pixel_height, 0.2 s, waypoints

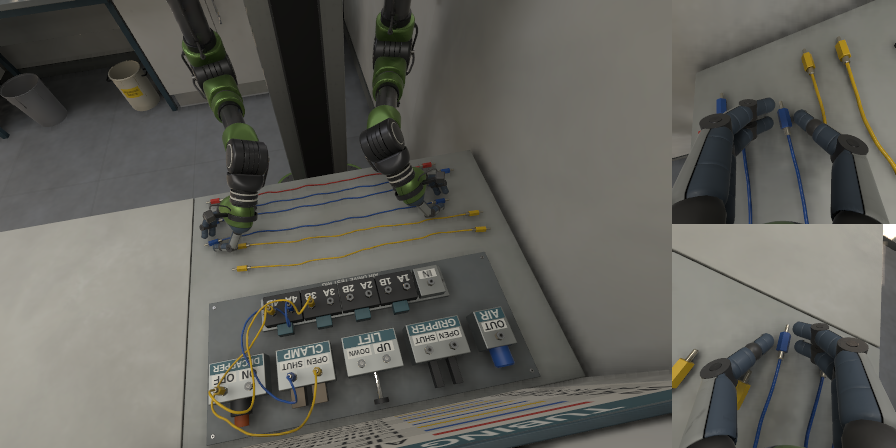R -335 680 342, -71 67 -22, -54 -30 79, 21, tips 0 -20 146, 12 18 146, -12 19 147. L 227 679 442, 73 67 13, -11 30 -95, 21, tips 0 20 145, 12 -18 146, -12 -19 146. Base. Camera 707, -4 87 48, 100 5 0

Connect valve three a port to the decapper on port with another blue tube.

R215240013500498500501t500500500i500500500m500501500 L437200014500500500499t500500500i500500499 B500500500
